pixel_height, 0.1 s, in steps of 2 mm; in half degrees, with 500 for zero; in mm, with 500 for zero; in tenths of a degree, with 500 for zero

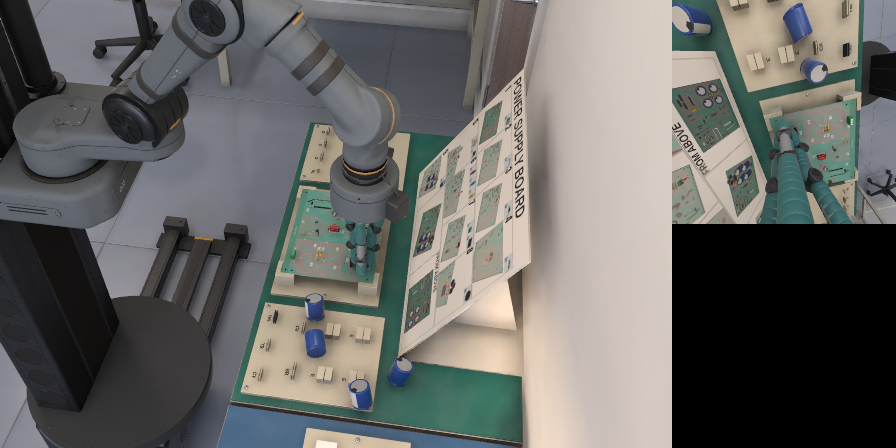R 44 915 772, 1 100 0, -93 1 -36, 11. Base. Camera 1775, 0 73 68, 100 0 0

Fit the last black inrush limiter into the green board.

R362257432500500500500 B500500500
